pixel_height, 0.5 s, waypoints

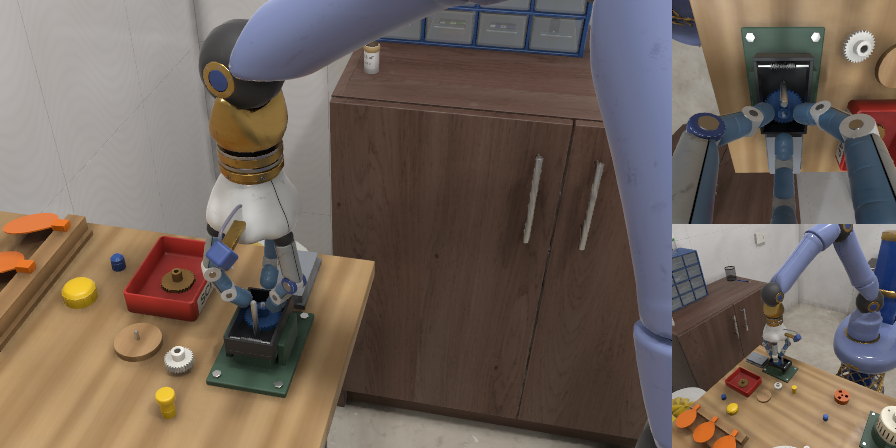R -84 525 595, -1 100 0, -73 0 68, 23, tips 0 -18 147, 15 9 147, -19 11 147. Camera 600, -1 60 80, 100 1 0

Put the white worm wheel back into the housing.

R199285102500500500497t500501500i500499500m503498500
